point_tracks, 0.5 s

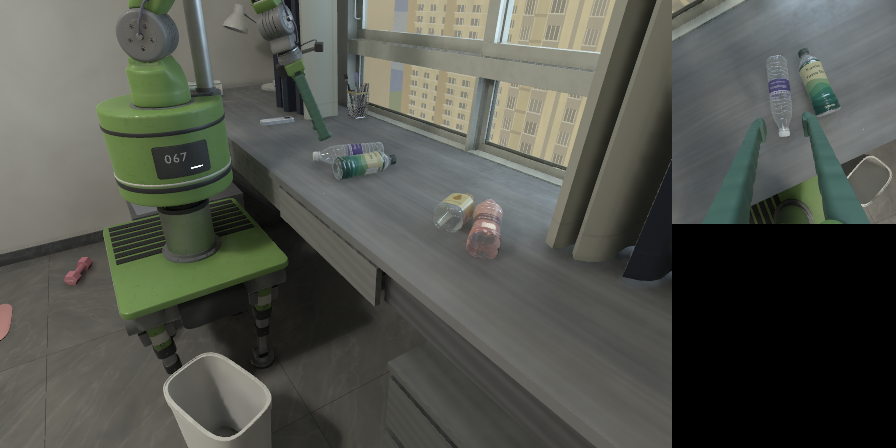R -47 -296 1250, 35 73 58, 22 53 -81, 75. Camera 1279, -1 -87 -49
0: (304.4, 91.5, 1.181)
1: (316.9, 122.2, 1.289)
2: (322.9, 132.7, 1.212)

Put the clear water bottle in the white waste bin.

0: (302.9, 110.2, 1.219)
1: (315.4, 138.5, 1.327)
2: (320.8, 149.7, 1.250)
